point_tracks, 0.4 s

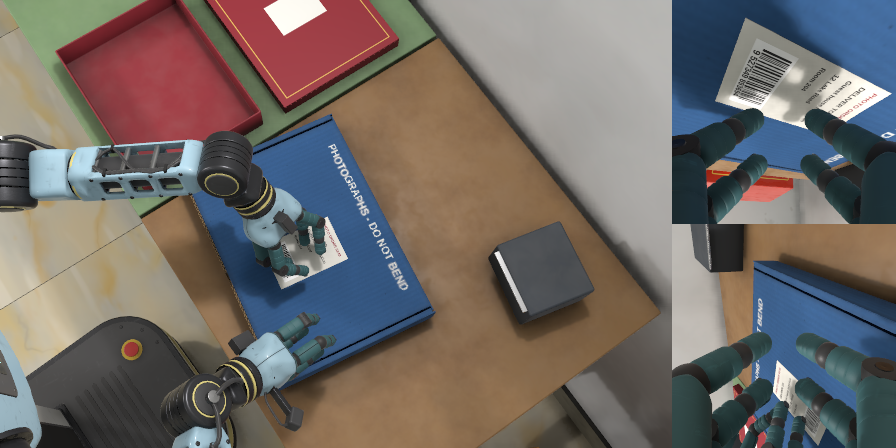R -31 160 1099, 62 -28 73, -49 59 64, 15, tips 19 -16 131, 19 16 131, -19 16 131, -19 -16 131. L -51 45 1176, 42 56 72, 59 -77 25, 26, tips 18 21 132, 19 -21 131, -19 -20 131, -19 20 131. Base. Camera 1221, 1 -30 -95
0: (253.5, 371.6, 1.011)
1: (318.9, 329.9, 1.088)
2: (307.0, 342.3, 1.111)
3: (0.019, -0.016, 0.131)
4: (0.019, 0.016, 0.131)
5: (-0.019, 0.016, 0.131)
6: (-0.019, -0.016, 0.131)
10: (262.2, 207.8, 1.090)
11: (310.4, 241.1, 1.182)
12: (291.9, 265.0, 1.171)
13: (0.018, 0.021, 0.132)
14: (0.019, -0.021, 0.131)
15: (-0.019, -0.020, 0.131)
16: (-0.019, 0.020, 0.131)
base: (0.000, 0.000, 0.000)

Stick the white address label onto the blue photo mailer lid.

0: (305.2, 431.9, 0.968)
1: (370.1, 383.5, 1.043)
2: (357.0, 395.2, 1.066)
10: (254.8, 214.8, 1.104)
11: (302.6, 247.9, 1.195)
12: (284.4, 271.2, 1.183)
14: (0.019, -0.022, 0.131)
